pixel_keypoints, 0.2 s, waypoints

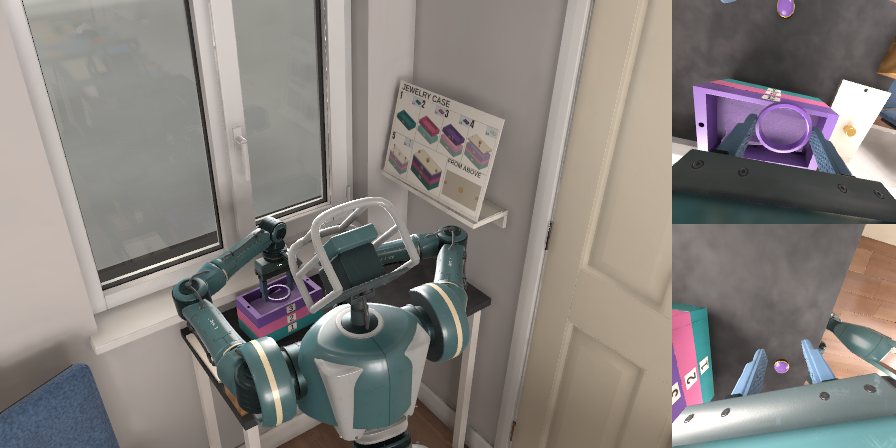R 31 279 1743, 2 86 52, 86 24 -44, 49. L -167 194 1769, 2 86 51, -81 32 -50, 73. Base. Camera 1240, -2 -85 -52

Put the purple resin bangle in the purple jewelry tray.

R502604492492649492514660492 L433544510424603511448587509 B500500500
